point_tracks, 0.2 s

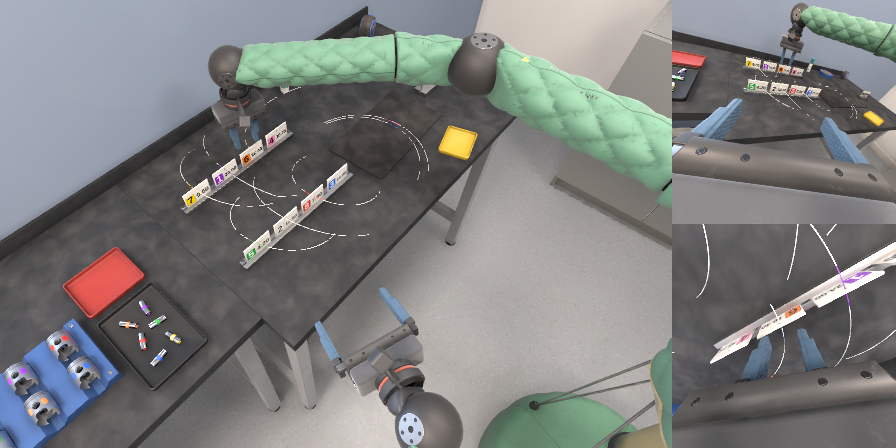R -222 -208 1075, -1 55 83, -84 44 -30, 38. L 29 146 714, -44 -59 67, 88 -43 20, 110. Camera 826, -1 -57 -82
0: (236.6, 100.5, 0.975)
1: (255.8, 134.3, 1.083)
2: (234.5, 143.3, 1.066)
10: (391.8, 371.9, 0.634)
11: (386.8, 293.5, 0.728)
12: (317.8, 330.9, 0.701)

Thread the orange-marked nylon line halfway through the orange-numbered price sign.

0: (238.1, 97.6, 0.958)
1: (255.9, 130.5, 1.070)
2: (234.7, 140.1, 1.051)
10: (392.0, 371.8, 0.634)
11: (386.9, 293.4, 0.728)
12: (318.0, 330.8, 0.701)
